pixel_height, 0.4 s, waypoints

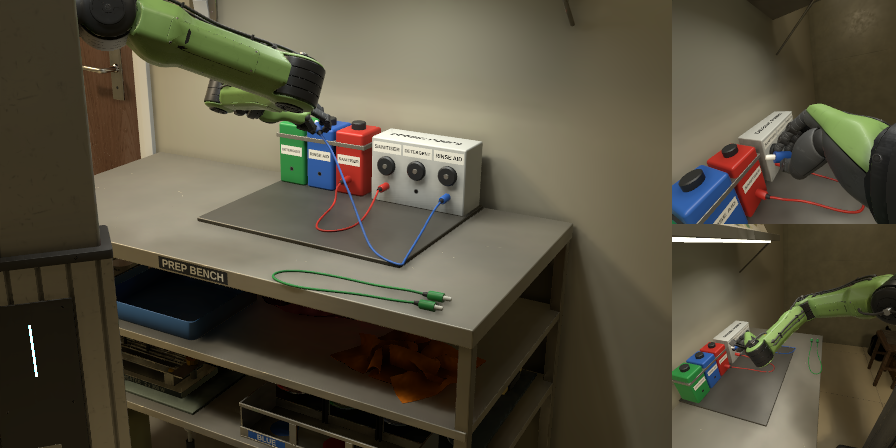R -44 457 1842, 50 65 57, 86 -27 -44, 9, tips 7 38 122, 24 57 125, 6 67 127, -10 43 56. Base. Camera 654, 0 35 94, 100 0 0

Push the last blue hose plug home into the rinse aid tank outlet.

R320111228490484473491t508518493i498491497m500488496r500500500 B500500500
